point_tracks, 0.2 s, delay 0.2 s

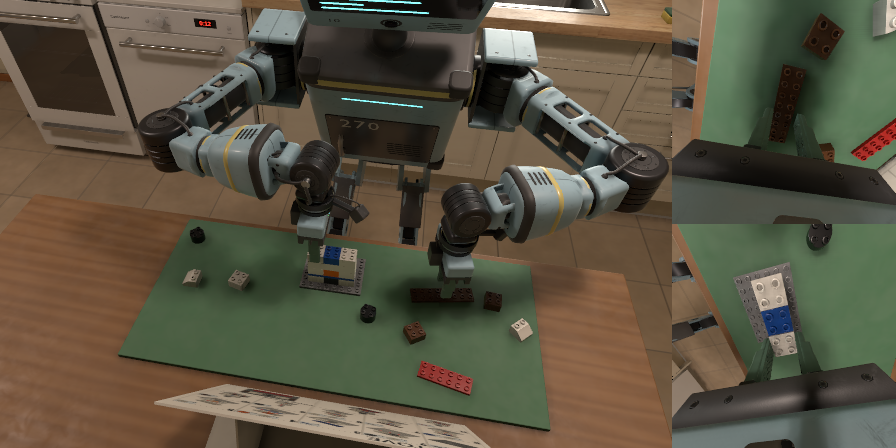R -38 50 975, -1 69 72, -16 71 -69, 31. L 218 121 985, -1 69 72, 1 72 -69, 31. Base. Camera 843, 1 -69 -72
0: (314.9, 204.5, 0.889)
1: (318.1, 238.8, 0.993)
2: (313.3, 257.8, 0.958)
10: (455.0, 243.7, 0.899)
11: (446.0, 293.7, 0.968)
12: (441.8, 273.3, 1.003)
base: (0.000, 0.000, 0.000)

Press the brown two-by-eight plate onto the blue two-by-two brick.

0: (314.9, 207.5, 0.894)
1: (317.5, 243.9, 0.992)
2: (314.1, 257.3, 0.968)
10: (453.6, 249.1, 0.909)
11: (444.8, 298.2, 0.978)
12: (440.7, 277.9, 1.013)
